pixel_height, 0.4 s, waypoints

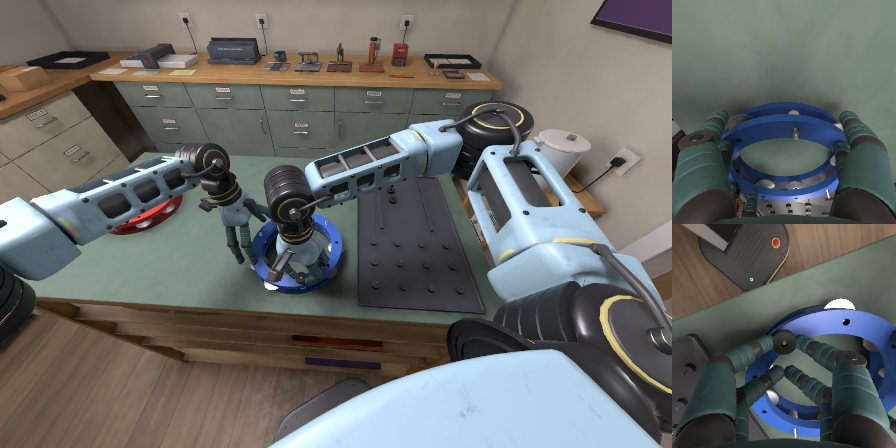R -68 442 249, 0 100 0, -92 0 38, 18, tips 18 -17 130, 19 18 130, -19 7 127, -19 -7 127. L -196 450 346, 21 98 -4, 19 0 98, 112, tips 19 66 131, 19 -66 131, -19 -66 131, -19 66 131. Base. Head -26 49. Camera 497, 0 76 66, 100 0 0

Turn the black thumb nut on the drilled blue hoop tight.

R309275055500629500484t500512496i500480492m500490496r500510496 L258238037500500502500m500510504r500494502 B500500500
